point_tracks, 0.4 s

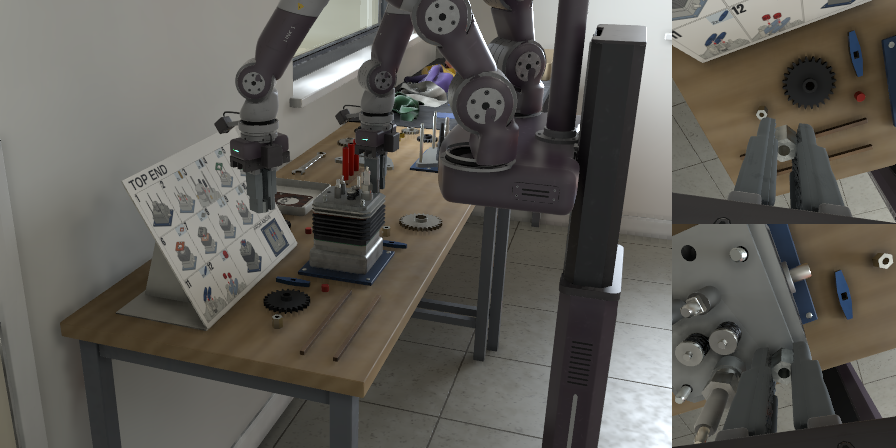R 82 -83 1652, 0 93 36, 49 -31 81, 17. L -132 -37 1420, 1 93 36, 76 -24 60, 16. Base. Camera 694, 0 -93 -36
0: (375.2, 127.1, 1.609)
1: (370.3, 185.8, 1.638)
2: (378.3, 181.0, 1.667)
10: (258.3, 137.4, 1.377)
11: (269.4, 200.2, 1.431)
12: (253.0, 204.7, 1.410)
base: (0.000, 0.000, 0.000)

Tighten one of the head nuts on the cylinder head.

0: (375.8, 127.1, 1.610)
1: (368.1, 184.5, 1.645)
2: (381.2, 182.1, 1.660)
10: (258.3, 137.3, 1.377)
11: (265.8, 201.0, 1.426)
12: (256.6, 203.6, 1.414)
